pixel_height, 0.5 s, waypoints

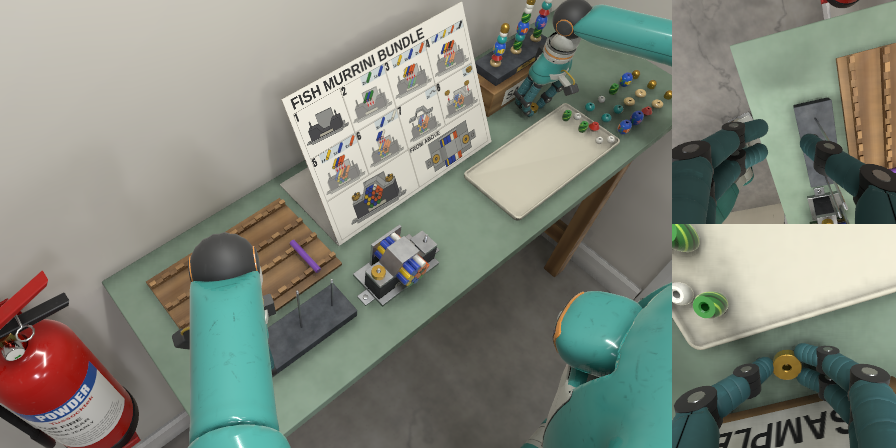R 439 915 953, -2 100 7, -91 1 -41, 18, tips 0 -17 146, 12 17 147, -12 18 146. L -116 763 311, 1 100 0, -38 0 93, 27, tips 0 22 145, 12 -22 147, -12 -21 147. Base. Camera 933, 0 82 57, 100 0 0

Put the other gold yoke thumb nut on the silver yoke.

R533104017500500500483t500517493i500487495m500489496 L252351171499500501501t500500500i500501500m500500500 B500500500
